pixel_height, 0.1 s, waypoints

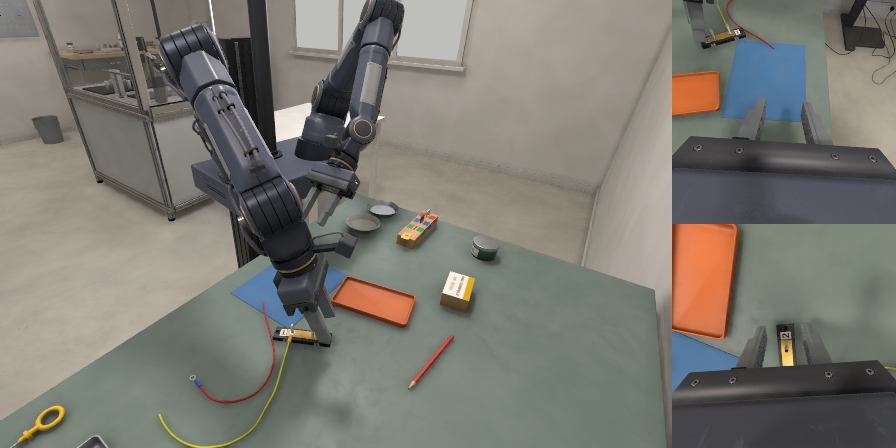R -10 444 422, 34 94 -5, -14 0 -99, 42. L -44 388 680, -45 64 -62, -80 1 60, 42. Camera 489, 1 51 86, 100 -2 0

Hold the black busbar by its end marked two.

R326331022 L312215102
